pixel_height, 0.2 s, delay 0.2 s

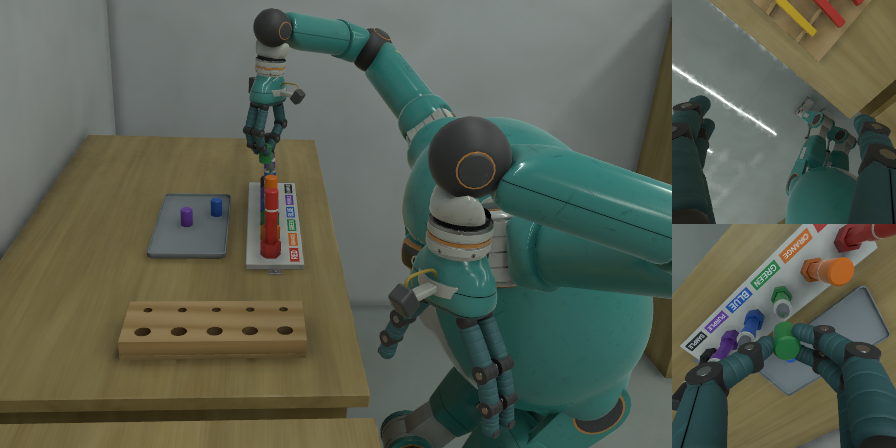R -116 471 1435, -3 100 -2, -52 -4 -85, 14, tips 0 -16 144, 12 15 146, -12 16 146. L 128 439 618, 0 100 0, -65 0 76, 126, tips 0 75 145, 12 -74 147, -12 -74 147. Base. Camera 653, 2 40 91, 100 -5 0

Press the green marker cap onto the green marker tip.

R271153169498500500486t500521490i500485494m500482492 L439378215 B500500500
